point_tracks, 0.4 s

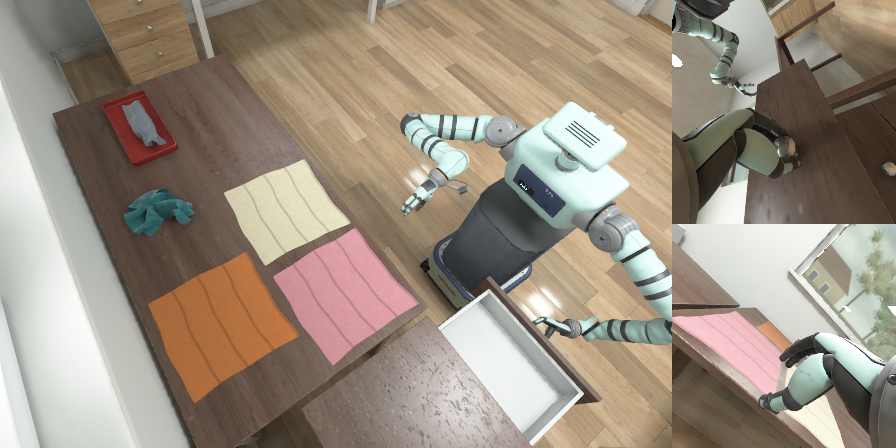R 248 -45 1208, -36 68 63, -73 22 -65, 52, tips 13 7 105, 18 72 105, 3 72 105. L 687 389 1283, -81 57 -12, 58 81 -4, 17, tips 13 -25 104, 18 -57 105, 3 -52 105. Base. Camera 1965, 5 -49 -87
0: (430.1, 181.7, 1.132)
1: (417.4, 207.3, 1.232)
2: (404.2, 211.5, 1.185)
3: (0.013, 0.007, 0.105)
4: (0.018, 0.072, 0.105)
5: (0.003, 0.072, 0.105)
10: (558.1, 314.1, 1.297)
11: (535.9, 339.4, 1.282)
12: (529.4, 330.6, 1.284)
13: (0.013, -0.025, 0.104)
14: (0.018, -0.057, 0.105)
15: (0.003, -0.052, 0.105)
base: (0.000, 0.000, 0.000)

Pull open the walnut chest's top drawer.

0: (430.4, 181.2, 1.132)
1: (417.6, 206.9, 1.232)
2: (404.4, 211.1, 1.185)
4: (0.017, 0.072, 0.105)
10: (561.7, 310.8, 1.303)
11: (538.1, 334.0, 1.288)
12: (534.3, 328.7, 1.289)
13: (0.016, -0.055, 0.090)
14: (0.017, -0.039, 0.099)
15: (0.004, -0.043, 0.100)
base: (0.000, 0.000, -0.001)
